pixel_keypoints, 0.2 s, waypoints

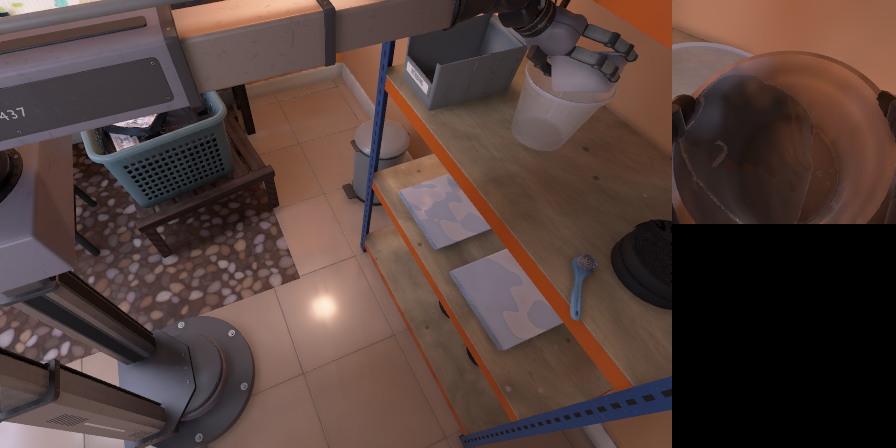R 464 -292 688, 84 30 45, 33 37 -87, 113, tips 19 -65 147, 18 64 147, -18 56 147, -18 -56 147. Camera 601, 0 -55 -83

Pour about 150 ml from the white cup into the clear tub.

R710210503722265492781260510t499509501i500487502m500484500r500517500
